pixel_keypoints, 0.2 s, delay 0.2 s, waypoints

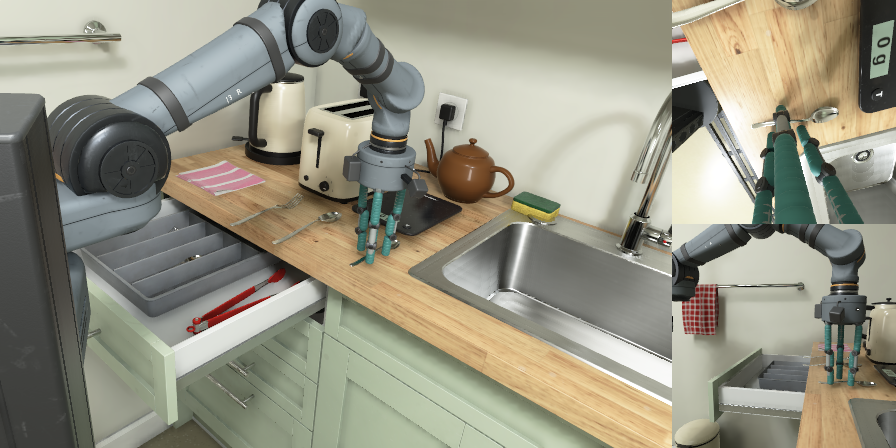R 69 47 1000, -10 89 45, 22 -42 88, 39. Base. Camera 1407, 9 -89 -44

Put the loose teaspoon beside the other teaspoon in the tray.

R543455504532553504537531504 B500500500
